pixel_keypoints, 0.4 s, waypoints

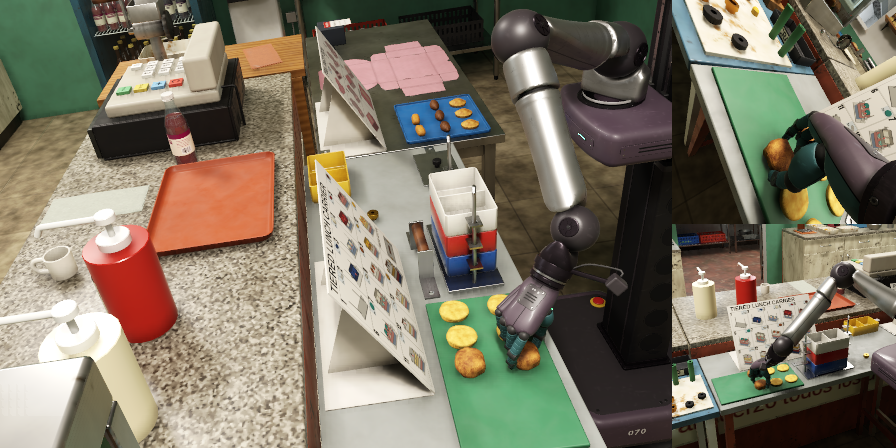R 329 225 1090, 7 78 62, -77 44 -46, 32, tips 15 14 125, 15 79 126, 6 44 67, -10 40 59, -21 40 54. Base. Camera 872, -13 -82 -56

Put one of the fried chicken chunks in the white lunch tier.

R695601486693666484679683490t500512499i501488498m500500496r499501497l500501498 B500500500
